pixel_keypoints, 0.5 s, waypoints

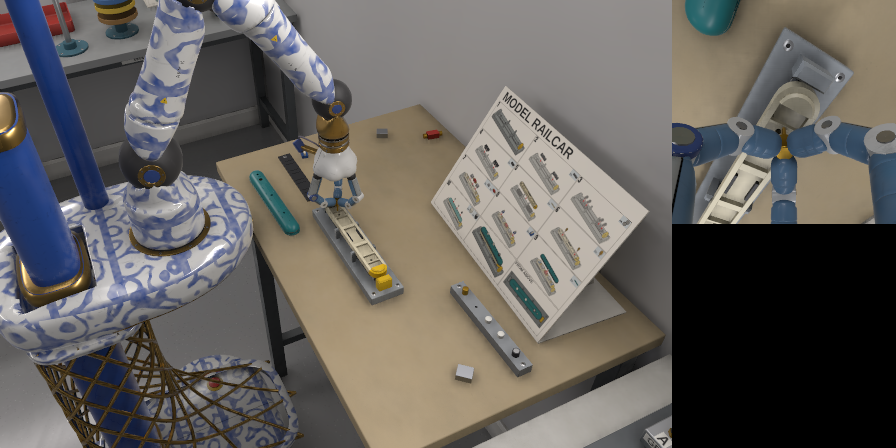R 2 -43 1358, 4 74 67, 91 -31 29, 7, tips 0 -11 131, 10 6 132, -10 6 131. Base. Camera 950, -3 -74 -67

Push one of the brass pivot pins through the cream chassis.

R498393495495465496504460495t500508495i488493491m512493491 B500500500
